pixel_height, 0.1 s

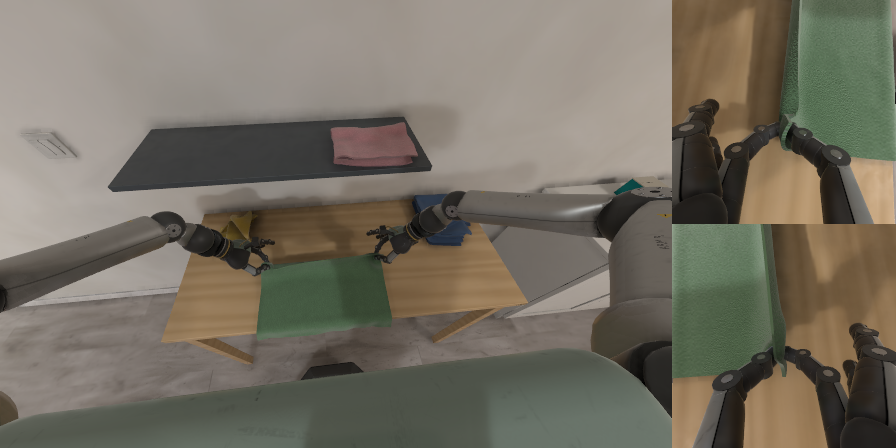R 147 683 399, -54 84 2, -5 -6 100, 0, tips 0 -11 145, 23 78 145, 0 3 147, -23 77 145. L -238 682 356, 53 84 12, 13 5 -99, 0, tips 0 7 145, 23 -78 145, 0 -7 148, -23 -85 142. Base. Head -6 52. Camera 765, 0 79 61, 100 0 0

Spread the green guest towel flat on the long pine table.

R375250062502501499500t500526485i500500500m500462472r500500500 L267261063502499501500t500473484m500540471r500496497 E500499
